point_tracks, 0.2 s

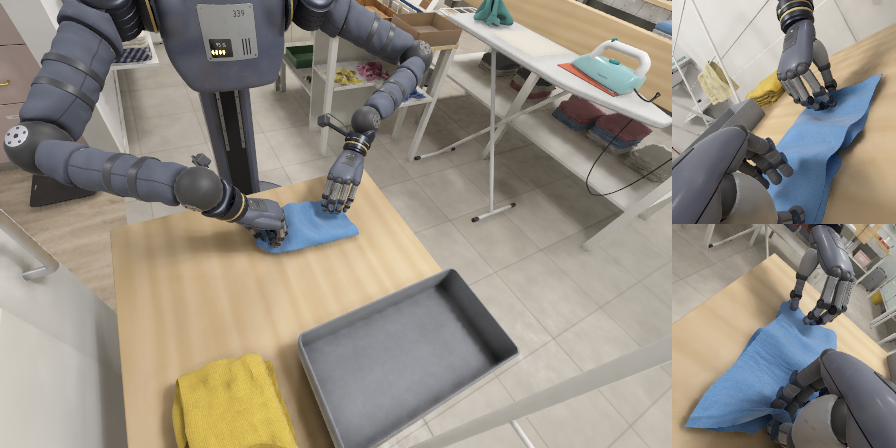R -160 23 698, -12 62 77, 89 -29 36, 6, tips 15 35 125, 21 55 125, 4 56 125, -13 54 122, -28 54 110. L -15 -52 769, -26 83 49, 24 -43 87, 30, tips 15 -24 124, 21 -69 125, 4 -70 125, -13 -70 121, -28 -72 109. Base. Camera 1389, 12 -62 -77
0: (260.8, 196.9, 0.605)
1: (259.1, 234.9, 0.693)
2: (270.1, 231.5, 0.702)
3: (0.015, 0.035, 0.125)
4: (0.021, 0.055, 0.125)
5: (0.004, 0.056, 0.125)
6: (-0.013, 0.054, 0.122)
7: (-0.028, 0.054, 0.110)
10: (341.9, 157.4, 0.711)
11: (331.5, 198.7, 0.791)
12: (326.3, 206.2, 0.747)
13: (0.015, -0.024, 0.124)
14: (0.021, -0.069, 0.125)
15: (0.004, -0.070, 0.125)
16: (-0.013, -0.070, 0.121)
17: (-0.028, -0.072, 0.109)
base: (0.000, 0.000, 0.000)

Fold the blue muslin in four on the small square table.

0: (261.1, 198.1, 0.607)
1: (260.4, 235.3, 0.696)
2: (268.9, 232.7, 0.703)
3: (0.015, 0.041, 0.125)
4: (0.021, 0.050, 0.125)
5: (0.004, 0.051, 0.125)
6: (-0.013, 0.048, 0.122)
7: (-0.027, 0.049, 0.110)
10: (341.9, 158.3, 0.712)
11: (331.7, 198.9, 0.795)
12: (326.1, 207.2, 0.747)
13: (0.015, -0.019, 0.125)
14: (0.021, -0.070, 0.125)
16: (-0.013, -0.069, 0.121)
